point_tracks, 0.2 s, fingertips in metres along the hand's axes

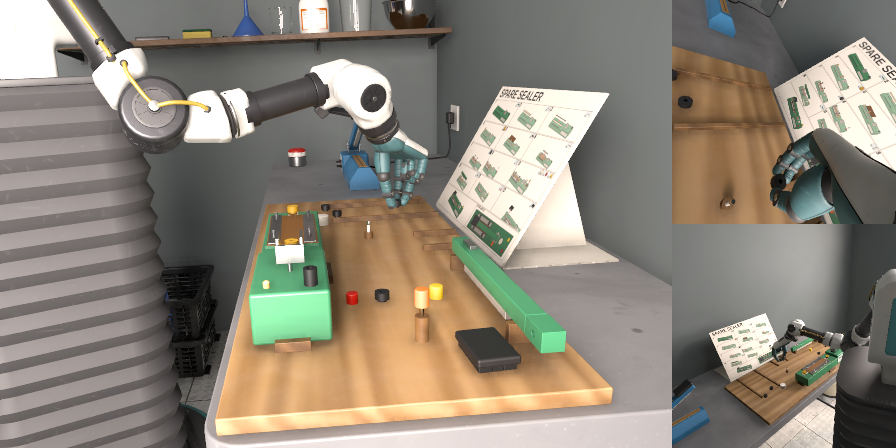R 109 -45 990, 6 96 27, 65 -24 72, 11, tips 14 31 124, 24 58 125, 6 57 125, -10 42 56, -22 42 51. Base. Camera 315, -5 -96 -27
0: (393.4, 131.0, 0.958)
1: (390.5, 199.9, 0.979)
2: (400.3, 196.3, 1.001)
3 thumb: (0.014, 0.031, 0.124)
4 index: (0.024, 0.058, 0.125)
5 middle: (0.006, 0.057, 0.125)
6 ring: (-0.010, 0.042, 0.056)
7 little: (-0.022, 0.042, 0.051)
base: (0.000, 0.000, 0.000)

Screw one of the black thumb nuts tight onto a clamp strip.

0: (378.7, 126.4, 0.937)
1: (378.6, 196.2, 0.961)
2: (382.5, 193.7, 0.979)
3 thumb: (0.016, 0.044, 0.121)
4 index: (0.023, 0.051, 0.123)
5 middle: (0.006, 0.051, 0.122)
6 ring: (-0.011, 0.042, 0.056)
base: (0.000, 0.000, -0.001)
